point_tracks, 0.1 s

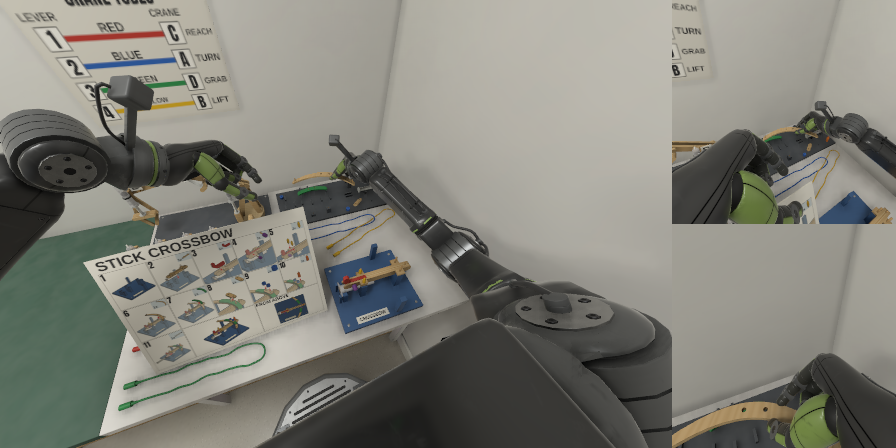R -3 -170 760, -56 30 77, 38 -74 56, 7, tips 16 30 124, 16 60 125, 7 44 64, -10 43 57, -22 41 52. L -152 -70 408, 66 46 59, 7 75 -66, 19, tips 15 -23 124, 15 -71 126, 6 -43 74, -10 -40 66, -21 -39 60. Base. Head -24 49. Camera 626, 0 -66 -75
0: (356.4, 154.1, 0.667)
1: (332.5, 175.5, 0.753)
2: (335.5, 170.6, 0.768)
3: (0.016, 0.030, 0.124)
4: (0.016, 0.060, 0.125)
5: (0.007, 0.044, 0.064)
6: (-0.010, 0.043, 0.057)
7: (-0.022, 0.041, 0.052)
10: (180.9, 140.3, 0.337)
11: (249.6, 191.8, 0.395)
12: (253.3, 178.2, 0.421)
13: (0.015, -0.023, 0.124)
14: (0.015, -0.071, 0.126)
15: (0.006, -0.043, 0.074)
16: (-0.010, -0.040, 0.066)
17: (-0.021, -0.039, 0.060)
base: (0.000, 0.000, 0.000)
head: (-0.421, 0.850)

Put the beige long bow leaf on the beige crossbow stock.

0: (357.0, 148.2, 0.622)
1: (333.2, 169.5, 0.715)
2: (336.4, 166.2, 0.725)
3: (0.018, 0.041, 0.121)
4: (0.018, 0.049, 0.122)
5: (0.007, 0.045, 0.063)
7: (-0.022, 0.042, 0.051)
10: (181.2, 140.2, 0.337)
11: (249.7, 191.8, 0.395)
12: (253.4, 178.2, 0.421)
13: (0.016, -0.023, 0.124)
15: (0.006, -0.044, 0.075)
17: (-0.022, -0.039, 0.059)
